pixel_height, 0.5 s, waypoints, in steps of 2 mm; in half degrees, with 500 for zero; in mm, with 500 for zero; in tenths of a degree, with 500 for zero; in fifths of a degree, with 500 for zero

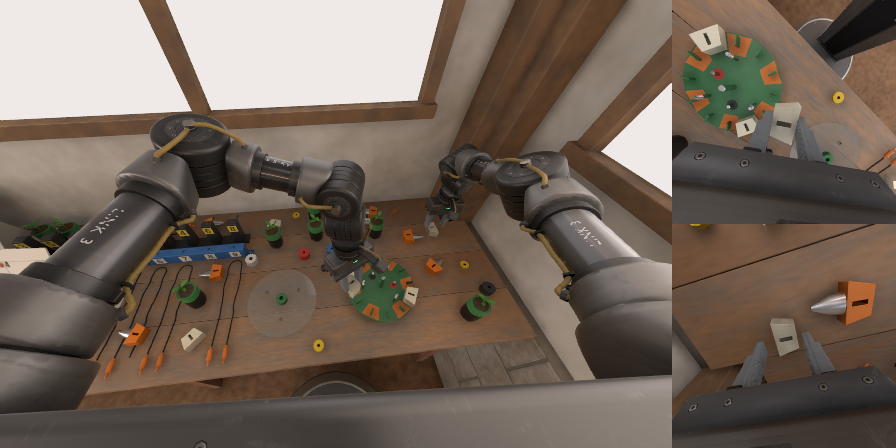R 372 646 544, 0 100 0, -100 0 -8, 50. L 40 540 255, 10 98 -17, -83 -1 -56, 31. Base. Head -3 50. Camera 1525, 0 77 64, 100 0 0

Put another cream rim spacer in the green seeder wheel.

R434222440500500500500 L359294457501498499469 B500500500 E500500
